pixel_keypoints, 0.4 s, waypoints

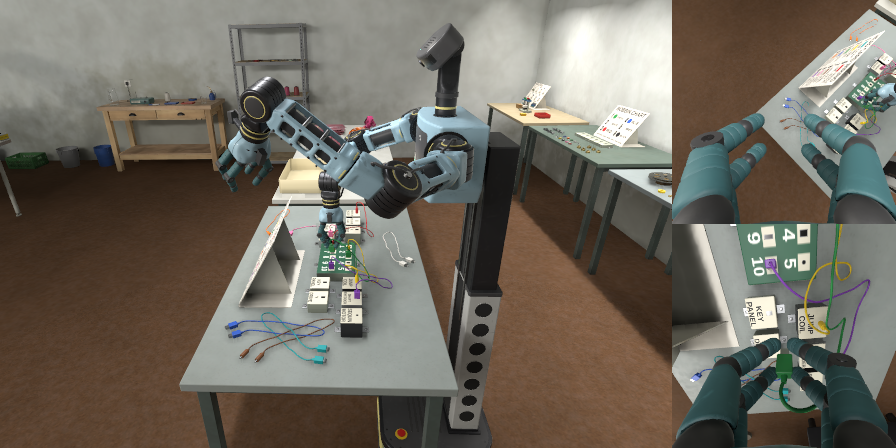R -13 64 1440, 2 94 35, 99 2 -12, 5, tips 19 -11 131, 19 11 131, -19 15 132, -19 -15 132. L -214 -105 926, -35 58 73, 74 -30 60, 40, tips 19 28 131, 19 -28 131, -19 -28 131, -19 28 131. Base. Camera 888, -2 -90 -43

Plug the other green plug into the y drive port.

R486522510485571489489572491t500501500i500500500m500461475r500539475 L416372500m500500500r500500500 B500500500
